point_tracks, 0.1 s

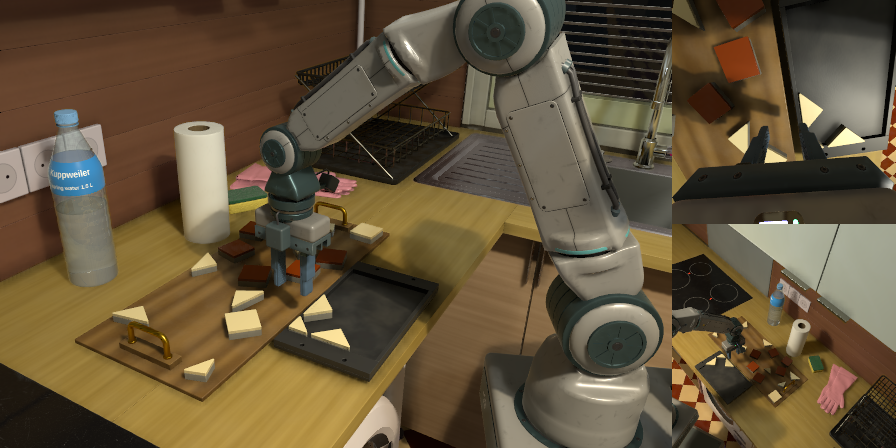R -68 92 956, -2 90 43, 83 25 -50, 42. Base. Camera 559, 2 -90 -43
0: (291.0, 211.8, 0.904)
1: (276.8, 275.1, 0.971)
2: (307.8, 286.8, 0.940)
base: (0.000, 0.000, 0.000)

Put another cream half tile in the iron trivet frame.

0: (261.9, 207.7, 0.916)
1: (250.9, 270.0, 0.984)
2: (278.8, 282.5, 0.950)
